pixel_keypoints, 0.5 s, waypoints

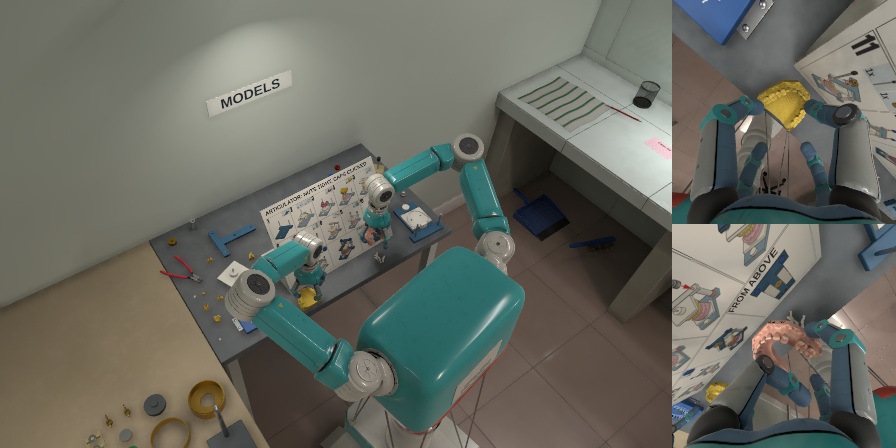R 125 34 1747, -1 64 77, 56 64 -53, 20, tips 0 23 83, 38 0 124, 0 56 123, -37 0 124. L -83 199 1663, -2 64 76, -58 -63 52, 61, tips 0 37 124, 37 0 123, 0 -37 123, -38 0 123. Base. Camera 1474, 2 -64 -77

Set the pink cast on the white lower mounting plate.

R566449530558479529566493527t500500500i491500498m500501500r509500498 L471561501465580502481611499t500500499i500500500m500500500r500500500 B500500500
